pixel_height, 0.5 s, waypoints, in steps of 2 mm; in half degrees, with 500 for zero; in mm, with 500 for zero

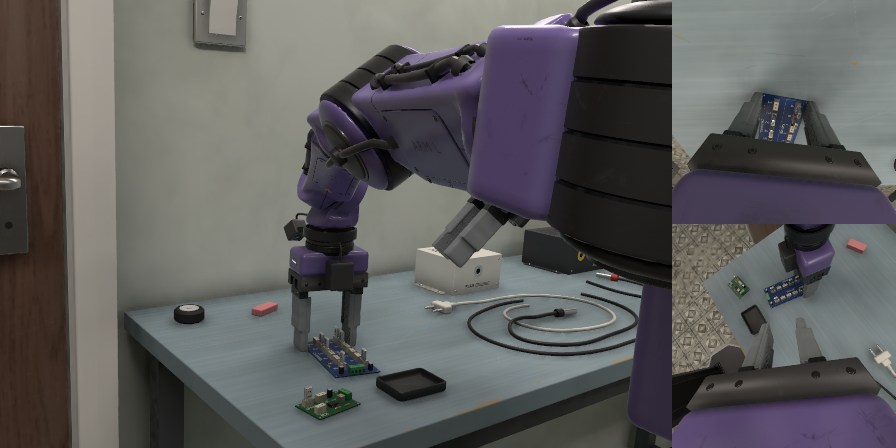R 155 178 831, -63 77 -11, -18 0 98, 34. L 0 313 860, 0 100 1, 92 0 40, 59. Camera 1125, 1 18 98, 100 -5 0

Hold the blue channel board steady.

R433266462498500509500 L321315422500478500490
